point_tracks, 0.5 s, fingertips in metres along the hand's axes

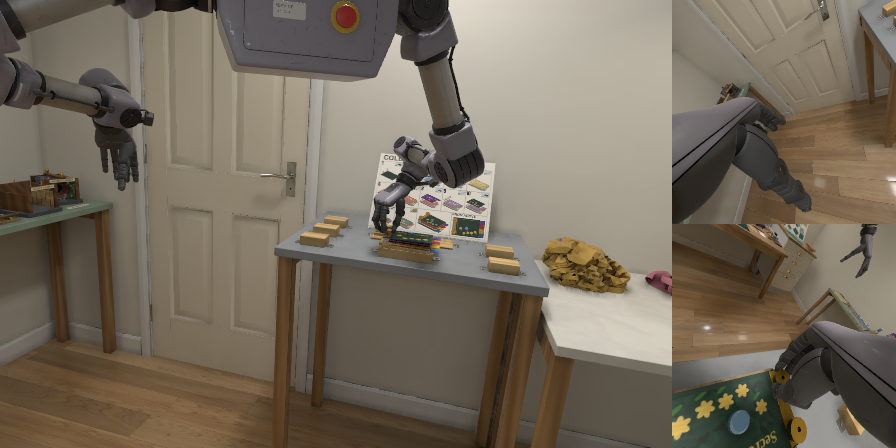R 154 15 1305, -7 97 24, -86 6 -50, 17, tips 15 29 124, 22 61 126, 5 62 125, -12 43 56, -28 40 51. L -485 -99 1025, -7 97 24, 26 25 -93, 96, tips 15 12 123, 26 -105 124, 5 -106 125, -16 -106 122, -40 -102 103. Base. Camera 400, 7 -97 -24
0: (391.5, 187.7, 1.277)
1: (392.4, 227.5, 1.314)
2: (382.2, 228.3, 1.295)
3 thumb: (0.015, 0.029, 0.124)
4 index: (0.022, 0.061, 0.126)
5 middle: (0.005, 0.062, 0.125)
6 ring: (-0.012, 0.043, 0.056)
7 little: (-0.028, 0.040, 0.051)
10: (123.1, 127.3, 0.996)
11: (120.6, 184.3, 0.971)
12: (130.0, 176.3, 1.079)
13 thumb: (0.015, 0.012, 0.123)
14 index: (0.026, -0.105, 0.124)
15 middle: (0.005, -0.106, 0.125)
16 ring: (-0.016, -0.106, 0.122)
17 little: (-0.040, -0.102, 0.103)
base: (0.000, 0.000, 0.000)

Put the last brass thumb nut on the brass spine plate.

0: (391.2, 188.1, 1.276)
1: (390.5, 228.2, 1.309)
2: (384.0, 228.5, 1.301)
3 thumb: (0.017, 0.044, 0.119)
4 index: (0.021, 0.051, 0.123)
5 middle: (0.005, 0.055, 0.122)
6 ring: (-0.012, 0.042, 0.056)
7 little: (-0.027, 0.040, 0.051)
10: (123.1, 127.3, 0.996)
11: (120.7, 184.3, 0.971)
12: (130.0, 176.3, 1.079)
